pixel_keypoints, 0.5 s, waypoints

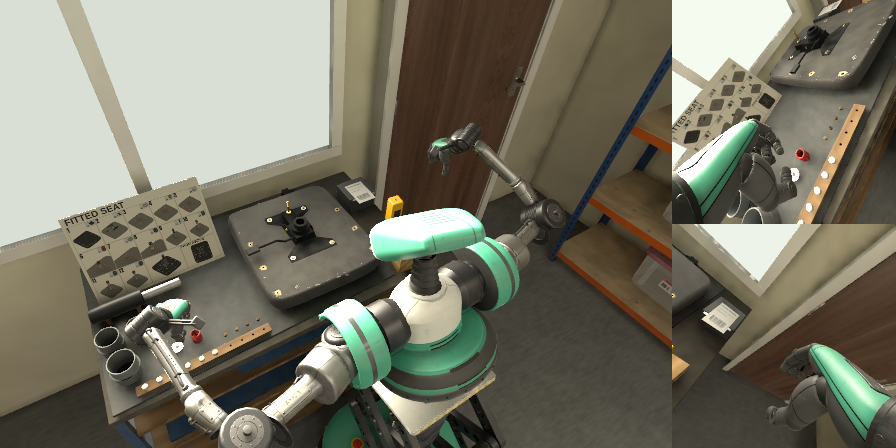R 353 -199 1427, 9 64 77, -40 -68 61, 55, tips 15 12 125, 21 82 126, 4 82 126, -13 83 122, -28 85 109. L -396 276 1085, -3 71 71, 3 71 -71, 10, tips 17 -29 106, 18 -65 107, 6 -43 74, -10 -40 66, -21 -39 59. Base. Camera 1914, 2 -71 -71

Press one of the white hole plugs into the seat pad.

R604372500608424498594402502t500500500i500500500m500500500r500500500l500500500 L338616499347665496351646502t501501500i501501501m500500499r500500499l499500500 B500436500
